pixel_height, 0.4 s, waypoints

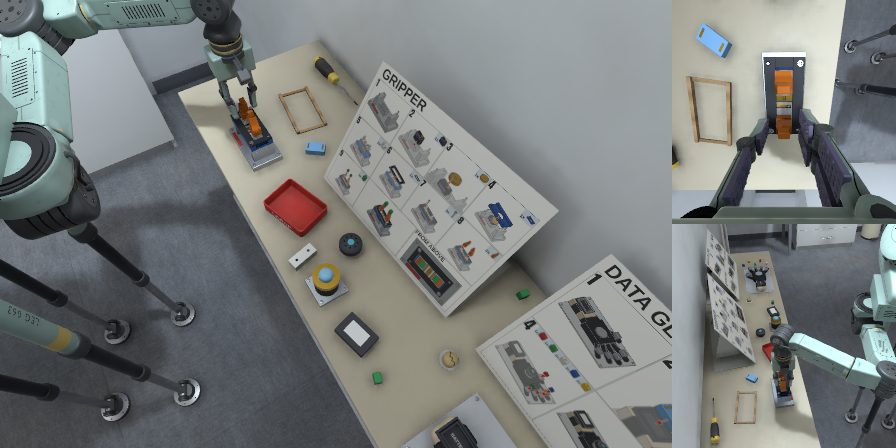R -214 662 693, 0 100 0, -86 0 -51, 38. Base. Camera 784, 0 87 49, 100 0 0

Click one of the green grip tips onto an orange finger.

R237085181500497500500 B500500500
